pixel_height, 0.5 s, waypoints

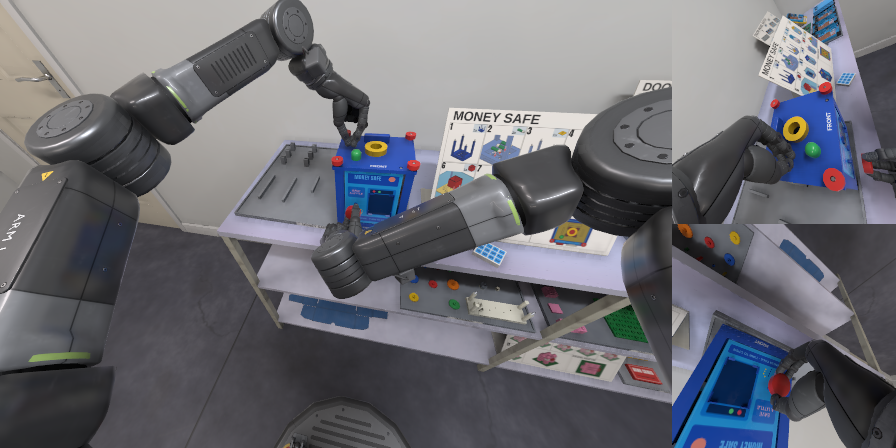R 28 372 371, 19 -3 98, -23 97 7, 28, tips 14 24 124, 24 66 125, 6 67 125, -10 43 56, -22 42 51. L 26 245 487, 2 100 -1, -94 2 -33, 0, tips 15 -41 124, 24 -50 125, 7 -50 125, -10 -41 61, -21 -40 55. Base. Head 12 38. Camera 469, -2 73 68, 100 3 0

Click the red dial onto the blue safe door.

R352212097500500500485t501514497i499492498m501495499r500500500l501499500 L350139224t500497499i500502499m500502499r500500500l501501501 B500500500
